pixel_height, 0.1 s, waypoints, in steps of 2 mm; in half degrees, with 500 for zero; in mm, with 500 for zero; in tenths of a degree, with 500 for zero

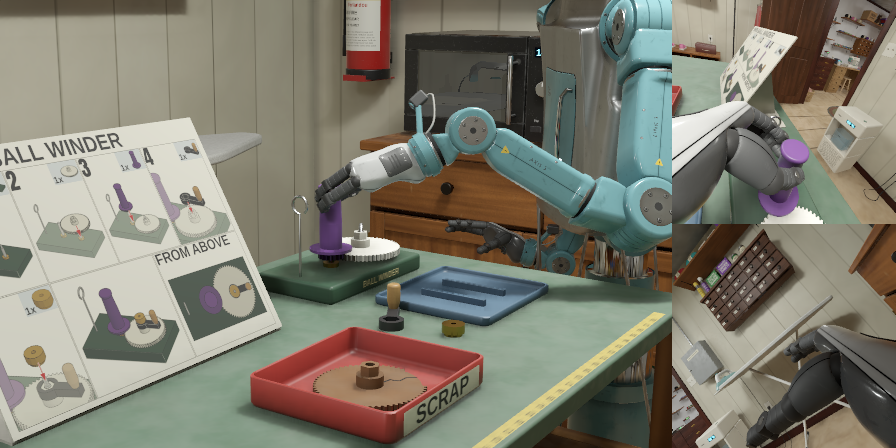R 293 525 2185, -87 -5 -50, -46 -29 84, 96, tips 15 -12 123, 21 106 124, 4 106 125. L -5 287 1446, -64 58 51, 62 -1 78, 25, tips 16 -26 124, 22 -66 125, 5 -66 125. Base. Camera 1270, 0 22 98, 100 0 0

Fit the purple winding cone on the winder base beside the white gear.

R466236373 L332202487500500501486t502481495i499512496m500506498 B500500500
